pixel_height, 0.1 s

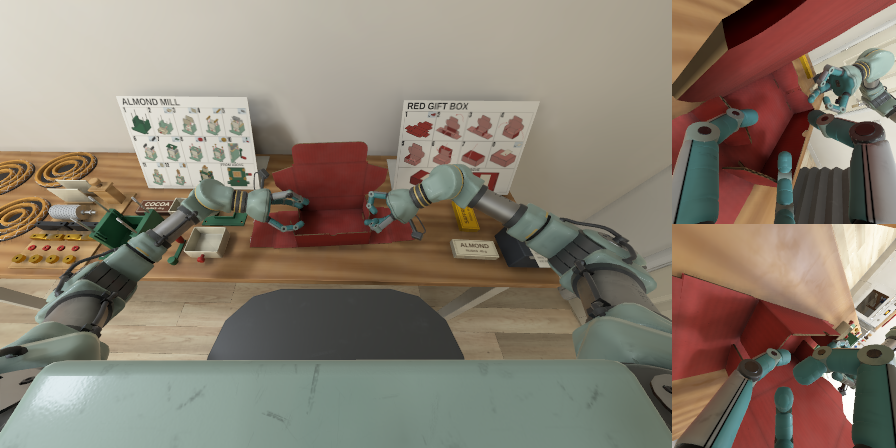R 95 536 383, -71 70 2, -70 -71 -6, 10, tips 0 0 146, 17 9 109, -16 9 109. L -105 521 412, 92 38 12, 37 -93 5, 63, tips 0 39 147, 36 -21 147, -34 -18 147. Base. Head 0 55. Camera 617, 0 82 57, 100 0 0

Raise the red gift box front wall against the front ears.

R367222075499500500507t500489505i500500500m500500500 L300212084502502501515t500500500i510479499m500499500 B500500500
